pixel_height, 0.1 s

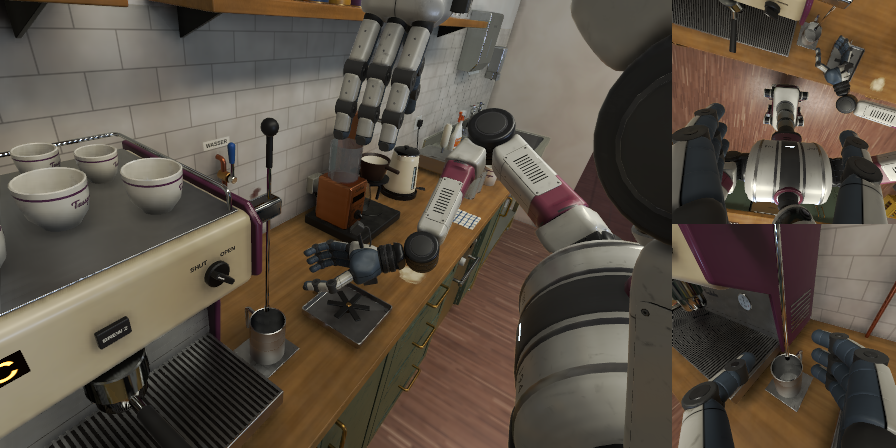R 5 503 620, -94 34 2, 2 0 100, 65, tips 0 -43 145, 23 40 147, 0 40 146, -23 39 147. L 70 99 404, 0 100 0, 43 0 90, 126, tips 0 76 145, 23 -74 147, 0 -74 147, -23 -74 147. Camera 774, 6 52 85, 99 -11 0

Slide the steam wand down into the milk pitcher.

R312249328500501504496t500502500i500499500m500499500r500499500 L389112676
